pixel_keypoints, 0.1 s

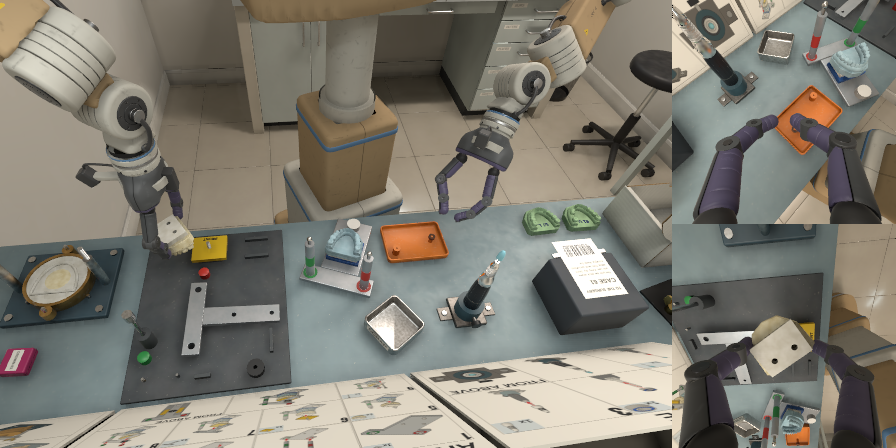R -266 11 640, -3 63 77, -1 -77 63, 62, tips 0 -41 146, 0 38 146. L 209 -24 707, -41 88 22, -81 -47 35, 12, tips 0 15 146, 0 -14 147. Base. Camera 630, 4 -63 -78

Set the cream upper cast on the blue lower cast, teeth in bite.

R337407509349507528374462502t500524495i500465490 L648386500608473499622484502t500500500i500499500 B500500500
